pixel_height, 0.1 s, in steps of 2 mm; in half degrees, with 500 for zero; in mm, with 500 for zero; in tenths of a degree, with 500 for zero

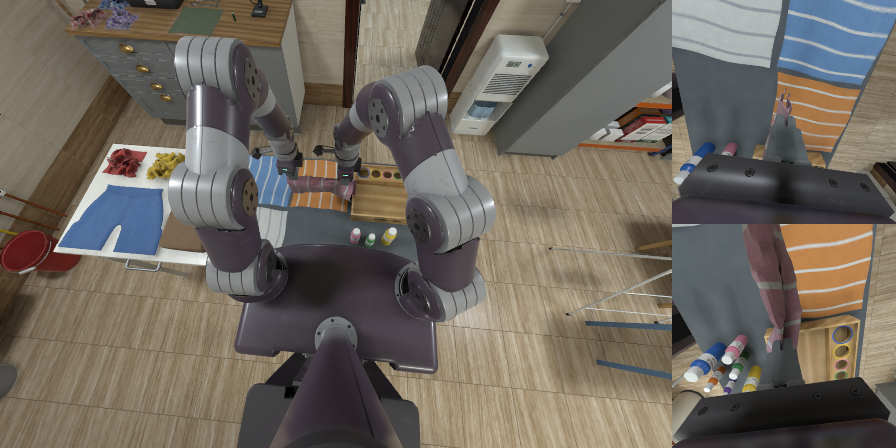R 32 678 425, 0 100 0, 8 0 100, 2. L -150 677 444, 0 100 1, 10 -1 100, 2. Base. Camera 1710, 0 93 36, 100 0 0

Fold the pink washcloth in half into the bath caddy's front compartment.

R347180518500500500499 L295175519500500500500 B500500500
